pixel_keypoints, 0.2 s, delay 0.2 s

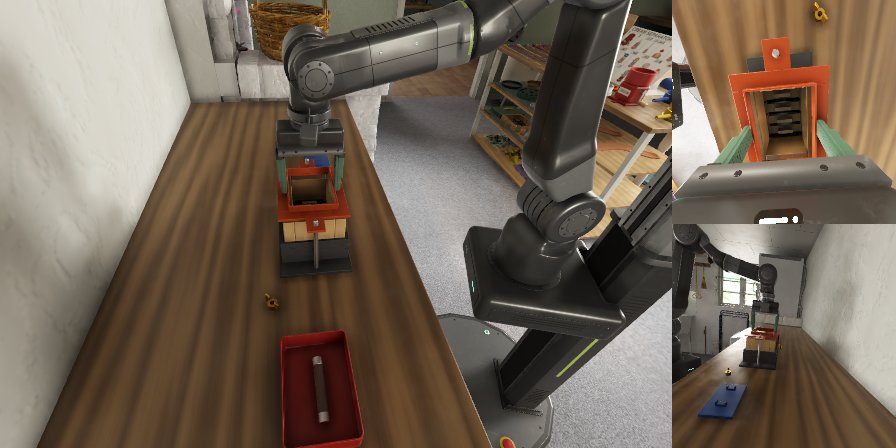R -48 -76 635, -4 75 66, -99 6 -13, 90. Base. Camera 502, 3 -75 -67

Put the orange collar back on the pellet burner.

R473356508499442506448445508 B500500500
